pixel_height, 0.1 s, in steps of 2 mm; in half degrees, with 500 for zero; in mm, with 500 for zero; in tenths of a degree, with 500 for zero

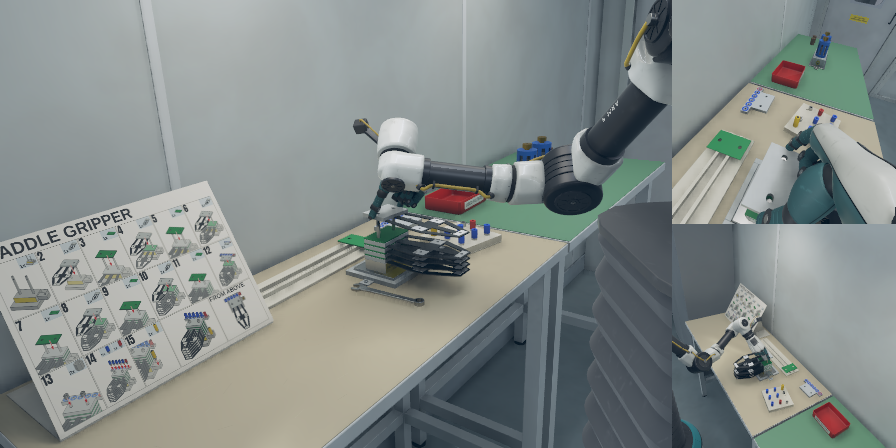R 84 398 1221, -38 89 24, 65 7 76, 57, tips 17 -1 124, 15 97 125, 7 45 63, -10 43 56, -22 42 51. Base. Camera 1394, -2 33 94, 100 7 0

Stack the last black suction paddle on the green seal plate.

R386211496500500500485t500533498i502468500m500500500r500500500l500500500 B500500500
